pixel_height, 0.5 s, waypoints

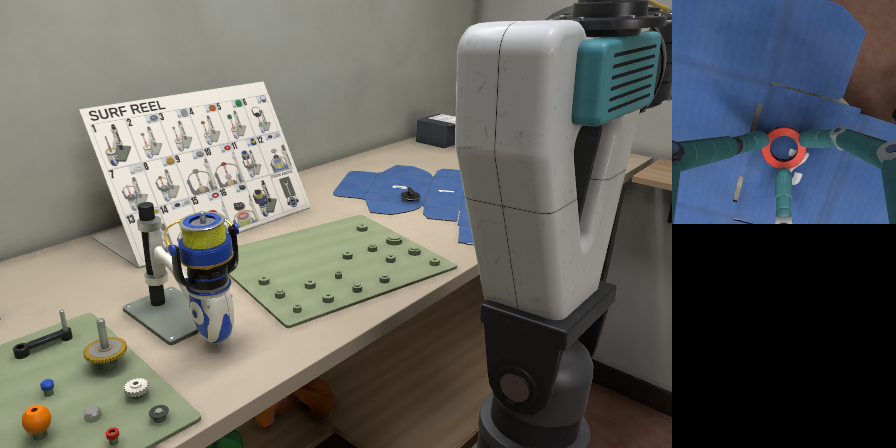R 357 467 1165, 0 100 0, -48 0 -88, 32, tips 0 -22 200, 20 11 199, -19 11 200. Camera 486, 0 39 92, 100 -1 0

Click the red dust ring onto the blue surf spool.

R503209023500500500482t500513496i486493495m516492496
